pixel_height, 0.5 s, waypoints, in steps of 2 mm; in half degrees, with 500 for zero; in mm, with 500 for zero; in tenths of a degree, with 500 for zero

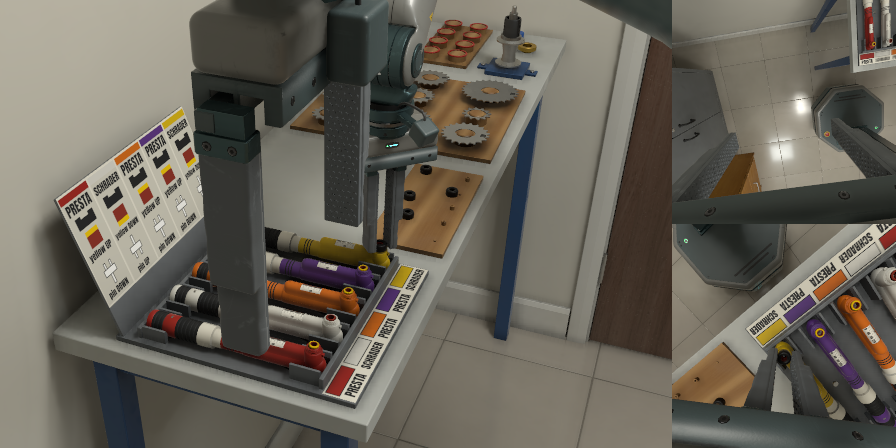R 63 633 980, 0 100 0, -93 0 -36, 19. L -19 290 426, 0 100 0, 38 0 92, 128. Base. Camera 1542, 0 53 85, 100 -1 0

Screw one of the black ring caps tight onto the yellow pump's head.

R378238454500520500515 L299259626500500500500 B500500500
